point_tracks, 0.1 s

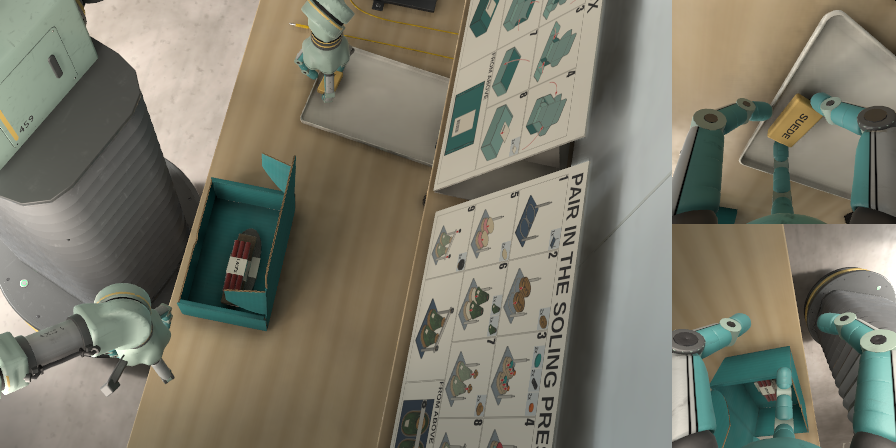R -310 212 1469, -2 34 94, -58 -77 26, 74, tips 0 -45 147, 39 23 147, -39 23 146. L -23 -298 1783, -4 35 94, 76 -60 25, 50, tips 0 38 147, 19 -11 143, -32 -23 147. Base. Camera 1593, 4 -35 -94
0: (136.8, 333.4, 1.356)
1: (165.1, 372.0, 1.457)
2: (135.6, 326.5, 1.482)
3: (0.000, -0.045, 0.147)
4: (0.039, 0.023, 0.147)
5: (-0.039, 0.023, 0.146)
10: (325.2, 45.4, 1.671)
11: (336.7, 67.5, 1.792)
12: (310.3, 86.7, 1.774)
13: (0.000, 0.038, 0.147)
14: (0.019, -0.011, 0.143)
15: (-0.032, -0.023, 0.147)
base: (0.000, 0.000, 0.000)

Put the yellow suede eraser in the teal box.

0: (136.7, 333.2, 1.356)
1: (165.0, 371.7, 1.457)
2: (135.7, 326.5, 1.481)
4: (0.040, 0.023, 0.146)
10: (325.5, 31.8, 1.625)
11: (334.5, 57.5, 1.745)
12: (313.2, 72.9, 1.731)
13: (0.000, 0.026, 0.144)
14: (0.018, -0.011, 0.143)
15: (-0.021, -0.005, 0.142)
